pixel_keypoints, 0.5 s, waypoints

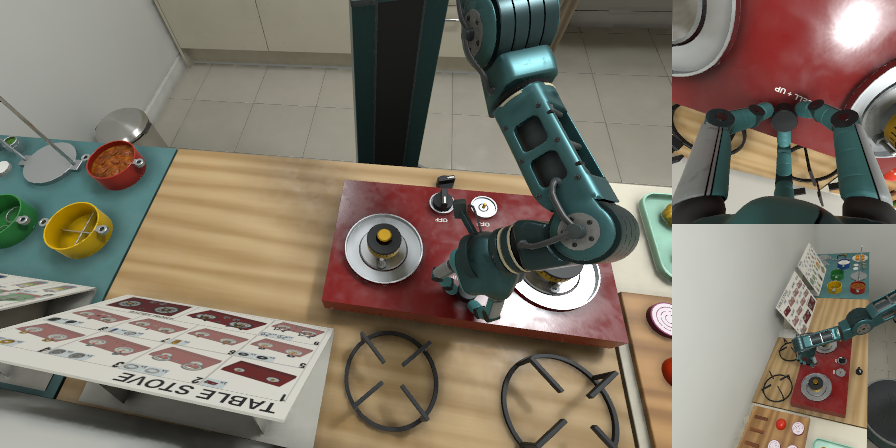R 217 111 583, 8 50 87, 97 18 -19, 30, tips 0 -23 152, 21 12 153, -20 11 152. Base. Camera 654, -8 -49 -87

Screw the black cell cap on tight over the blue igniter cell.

R651555500612599496648598504t500497500i502502500m497502500 B500500500
